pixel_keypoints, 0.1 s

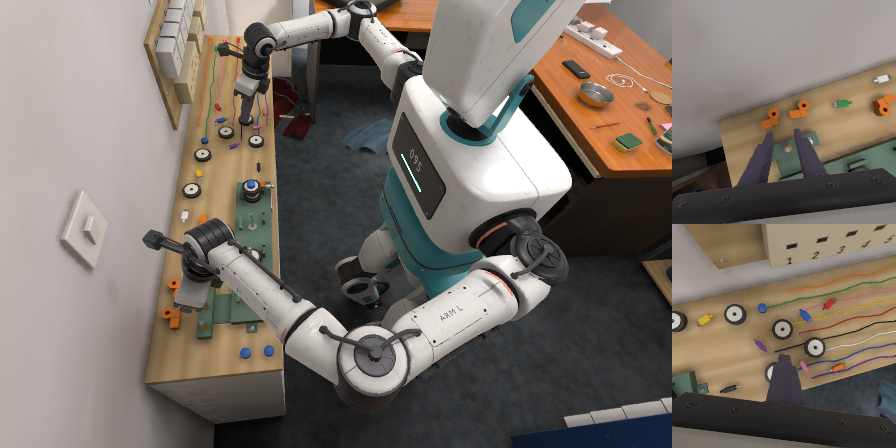R -277 -326 1065, -35 48 81, 27 -77 57, 0. L -308 155 738, -43 49 76, 7 -82 57, 37. Base. Camera 1617, 10 -57 -82

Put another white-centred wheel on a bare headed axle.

R415290510404346498412328520 L358575489355589491346626490 B500500500
